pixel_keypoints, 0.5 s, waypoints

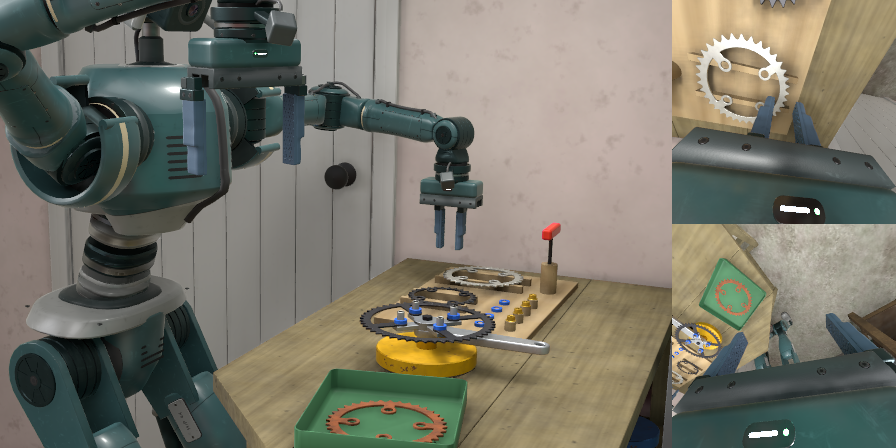R -93 -69 1003, -1 98 21, -74 13 -65, 110. L 218 35 1861, -1 98 20, -90 -10 43, 27. Base. Camera 1339, 1 -98 -20

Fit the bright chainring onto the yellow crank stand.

R409224500 L614473510600563509623567510 B500500500
